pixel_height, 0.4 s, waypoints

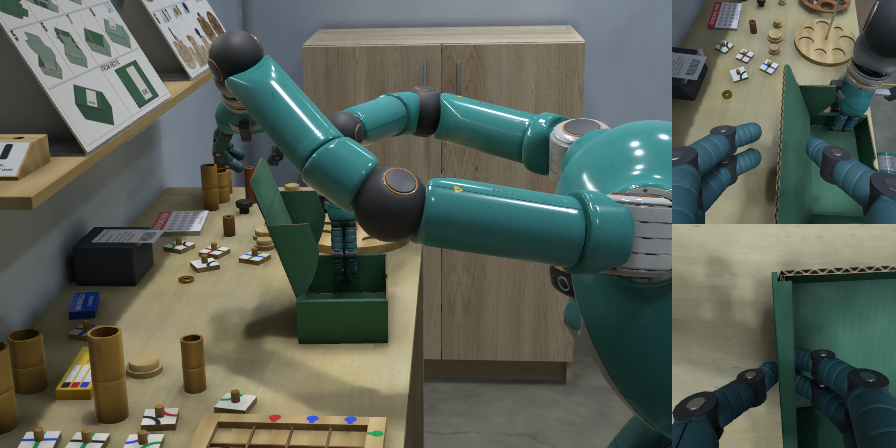R -1 594 1687, 0 100 -8, -4 -8 -100, 4, tips 0 -11 145, 12 10 146, -12 10 146. L -132 365 1561, 3 74 67, 100 -1 -3, 35, tips 0 26 145, 12 -26 146, -12 -26 146. Base. Camera 635, -1 29 96, 100 3 0

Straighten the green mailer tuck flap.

R345270042500500500496t500519490i500486494m500485493 L260179236500500500488t500490498i500508499m500508499 B500500500
